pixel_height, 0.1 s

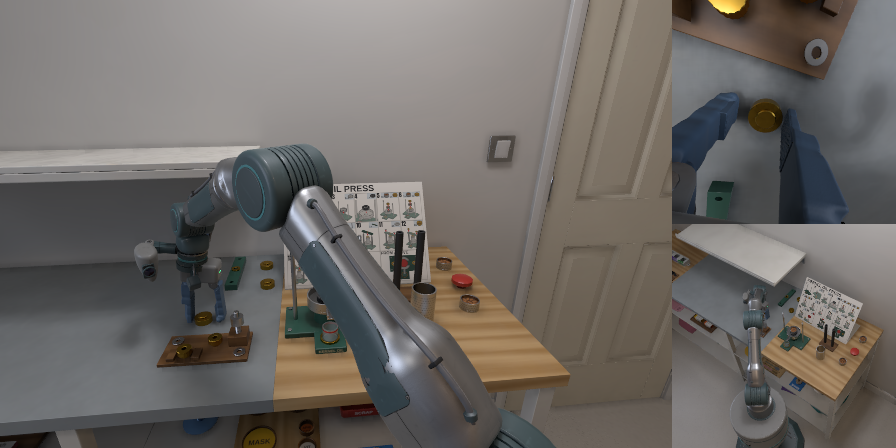R -347 495 715, -14 99 -1, -99 -14 -10, 55. Base. Camera 515, 0 35 94, 100 1 0

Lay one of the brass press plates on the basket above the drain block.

R193315019500500500475 B500500500
